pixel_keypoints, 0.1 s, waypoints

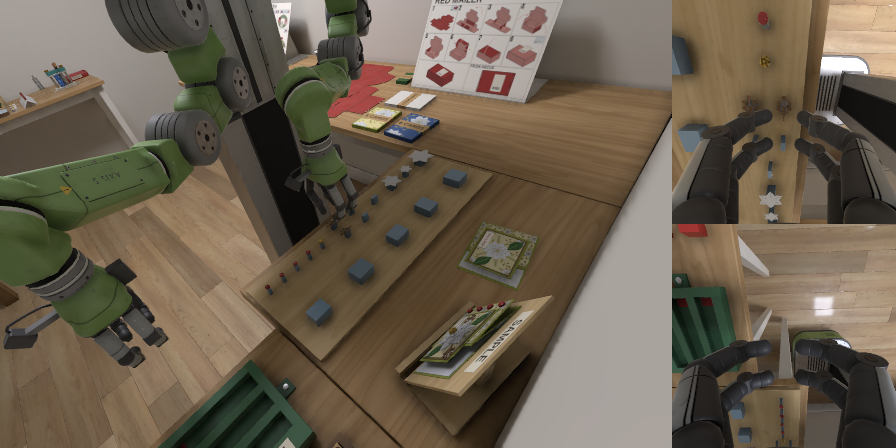R -289 173 491, 20 70 68, -70 -38 60, 22, tips 18 -19 131, 18 19 130, -18 19 131, -18 -19 130. L -2 -35 714, 21 70 68, -70 -38 60, 26, tips 18 21 146, 18 -21 147, -18 -21 146, -18 21 147. Base. Camera 1312, -18 -72 -67

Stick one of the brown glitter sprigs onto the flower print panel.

R253602501315678503307657497t500499500i500500500m500500499r500500500 L486420511491478514506491509t500500500i500500499m500500500r500500500 B500499500
